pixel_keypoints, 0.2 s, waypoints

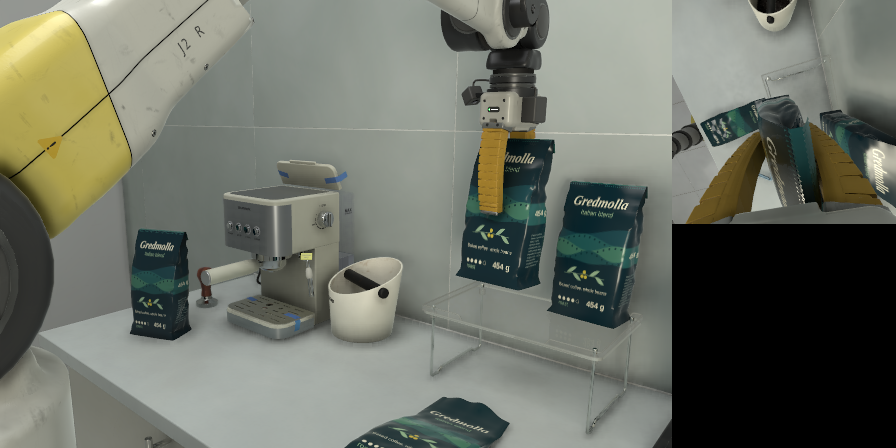R 250 -23 828, -1 98 19, 75 -12 65, 48. Camera 438, 0 -98 -19

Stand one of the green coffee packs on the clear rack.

R704371484689499484708490485
